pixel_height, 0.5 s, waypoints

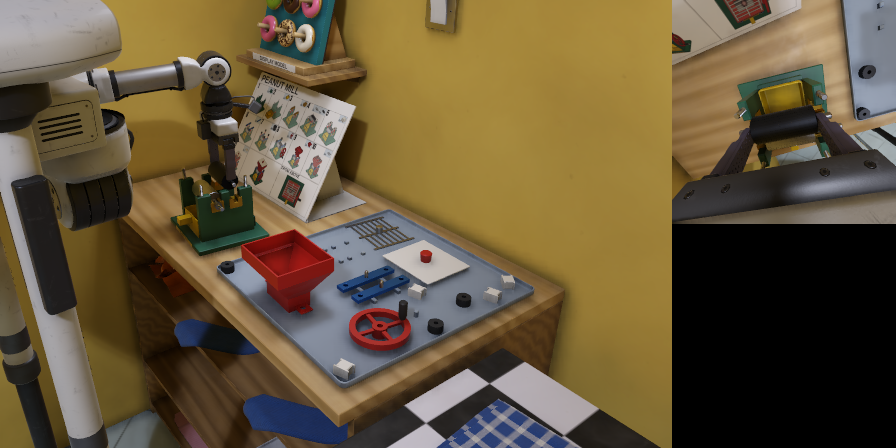R -255 537 1330, 1 100 1, 52 0 -86, 85. Base. Camera 693, 0 46 89, 100 -1 0

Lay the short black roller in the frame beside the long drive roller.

R223178127500500500490 B500500500
